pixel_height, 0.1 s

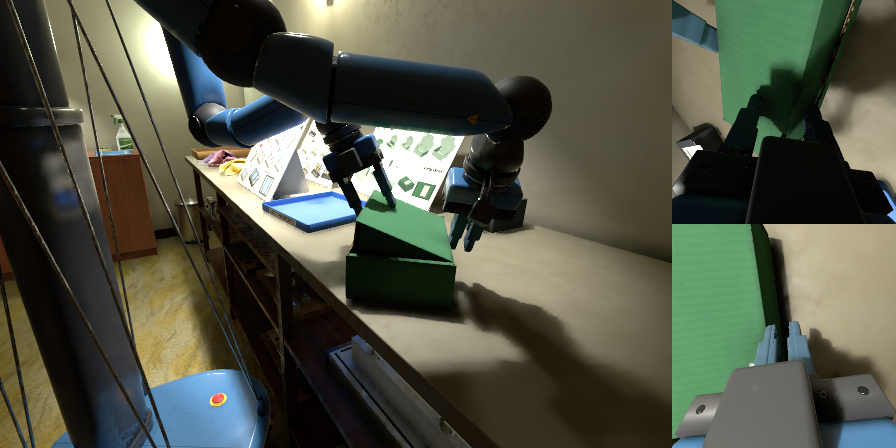R 206 197 507, -1 90 43, 98 11 -19, 13. L 72 162 584, 43 90 -10, -87 44 21, 51. Base. Camera 272, 0 32 95, 100 0 0

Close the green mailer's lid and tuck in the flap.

R460239075500500500501 L374210103504500517505 B500500500
